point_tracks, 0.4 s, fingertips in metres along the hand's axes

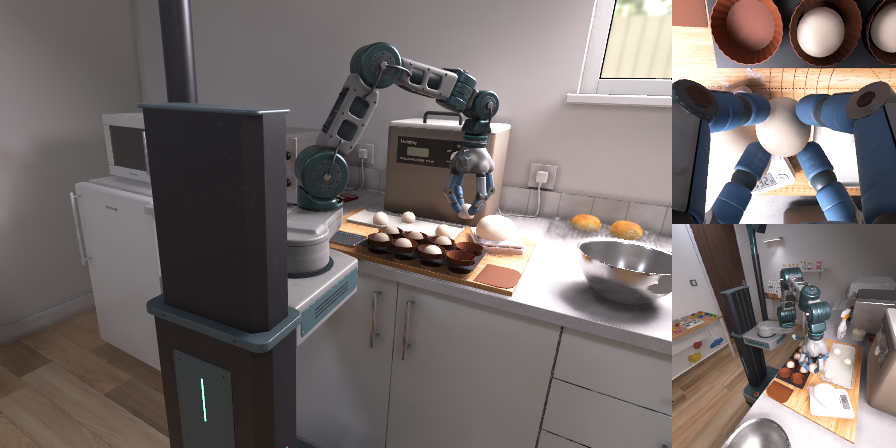R 348 -47 1122, -2 95 31, -23 -31 92, 36, tips 0 -27 157, 26 0 157, 0 28 157, -29 0 157. Base. Camera 1281, 2 -95 -31
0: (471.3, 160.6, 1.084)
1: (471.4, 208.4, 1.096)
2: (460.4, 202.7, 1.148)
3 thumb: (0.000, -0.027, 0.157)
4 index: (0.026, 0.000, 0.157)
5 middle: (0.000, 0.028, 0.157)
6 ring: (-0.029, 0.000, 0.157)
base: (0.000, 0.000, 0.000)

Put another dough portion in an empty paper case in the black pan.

0: (477.9, 175.0, 1.025)
1: (476.2, 224.5, 1.042)
2: (467.5, 219.5, 1.081)
3 thumb: (0.000, -0.025, 0.156)
4 index: (0.021, 0.000, 0.156)
5 middle: (0.000, 0.024, 0.156)
6 ring: (-0.025, 0.000, 0.155)
